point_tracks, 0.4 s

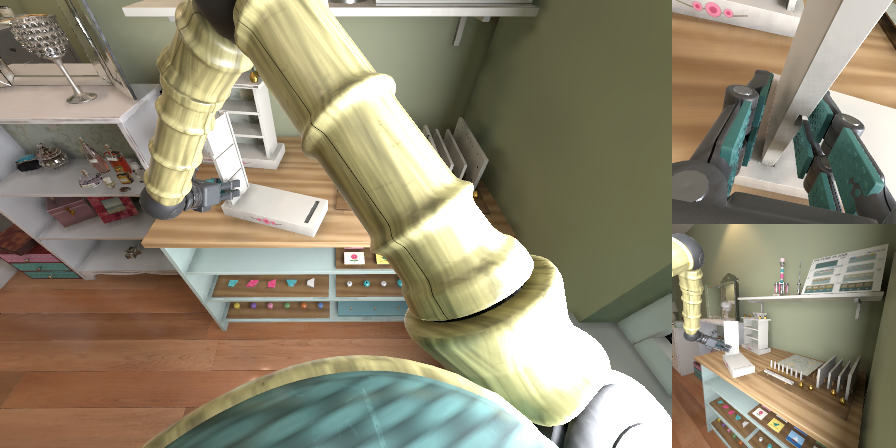R -325 -112 819, 27 -26 93, 95 23 -21, 30. Base. Camera 615, 0 -69 -73
0: (198.8, 192.1, 0.707)
1: (220.9, 184.6, 0.824)
2: (235.1, 187.9, 0.814)
base: (0.000, 0.000, 0.000)

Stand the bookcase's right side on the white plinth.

0: (184.6, 200.6, 0.661)
1: (210.5, 191.8, 0.778)
2: (224.6, 195.1, 0.768)
